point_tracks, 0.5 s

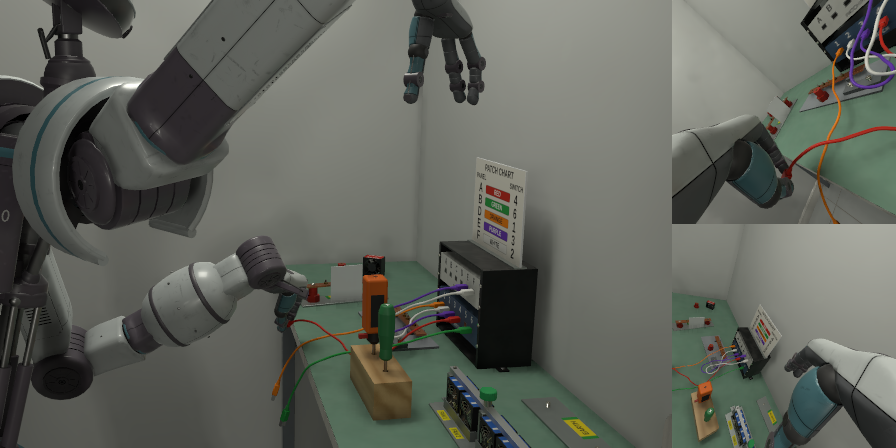R 162 -206 1123, -2 98 19, 69 -13 72, 119, tips 21 -14 152, 30 130 154, 6 130 155. L -114 220 1626, -13 85 52, -39 43 -81, 0, tips 21 -43 153, 24 -72 155, 9 -55 79. Base. Camera 1470, 2 -98 -19
0: (441.7, 11.9, 1.100)
1: (411.2, 91.3, 1.074)
2: (463.1, 91.6, 1.173)
3: (0.021, -0.014, 0.152)
4: (0.030, 0.130, 0.154)
5: (0.006, 0.130, 0.155)
10: (290.3, 277.3, 1.564)
11: (282.9, 322.4, 1.618)
12: (286.8, 317.6, 1.635)
13: (0.021, -0.043, 0.153)
14: (0.024, -0.072, 0.155)
15: (0.009, -0.055, 0.079)
base: (0.000, 0.000, 0.000)

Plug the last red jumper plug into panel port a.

0: (441.8, 11.9, 1.101)
1: (411.2, 91.4, 1.074)
2: (463.1, 91.6, 1.173)
10: (297.5, 261.0, 1.560)
11: (291.9, 304.5, 1.623)
12: (298.4, 300.7, 1.635)
13: (0.023, -0.058, 0.148)
14: (0.026, -0.057, 0.150)
